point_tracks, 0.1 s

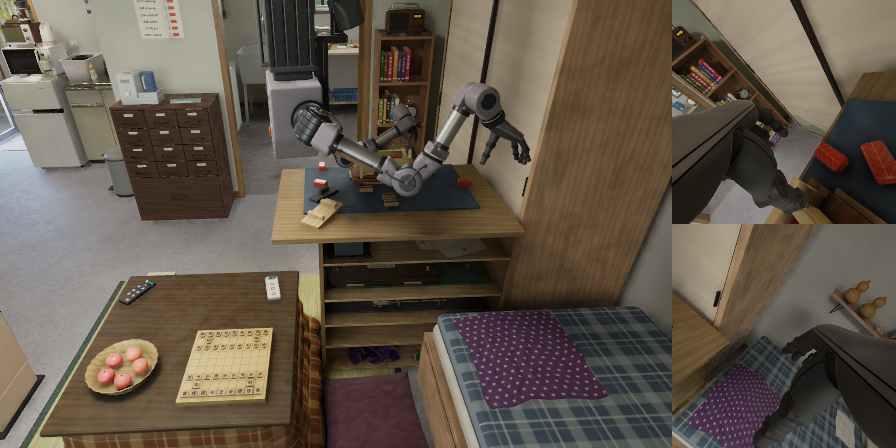R 507 -198 1311, 1 85 52, 98 -10 15, 96, tips 15 -12 123, 26 105 124, 5 106 125, -16 106 122, -40 102 103. L 367 -394 2094, 8 79 61, -44 57 -69, 51, tips 15 -1 125, 25 -92 125, 5 -43 75, -11 -40 66, -27 -37 59. Base. Camera 914, -1 -85 -52
0: (508.2, 120.2, 1.248)
1: (482.6, 159.9, 1.303)
2: (517.7, 156.9, 1.320)
3: (0.015, -0.012, 0.123)
4: (0.026, 0.105, 0.124)
5: (0.005, 0.106, 0.125)
6: (-0.016, 0.106, 0.122)
7: (-0.040, 0.102, 0.103)
10: (410.7, 119.7, 2.021)
11: (407.6, 145.9, 2.069)
12: (412.2, 139.5, 2.118)
13: (0.015, -0.001, 0.125)
14: (0.025, -0.092, 0.125)
15: (0.005, -0.043, 0.075)
16: (-0.011, -0.040, 0.066)
17: (-0.027, -0.037, 0.059)
base: (0.000, 0.000, 0.000)

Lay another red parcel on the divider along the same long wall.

0: (508.3, 120.1, 1.248)
1: (482.7, 159.9, 1.303)
2: (517.8, 156.9, 1.320)
10: (414.7, 121.0, 2.034)
11: (412.0, 147.2, 2.078)
12: (414.3, 141.1, 2.132)
13: (0.015, -0.002, 0.125)
16: (-0.011, -0.040, 0.067)
17: (-0.027, -0.037, 0.060)
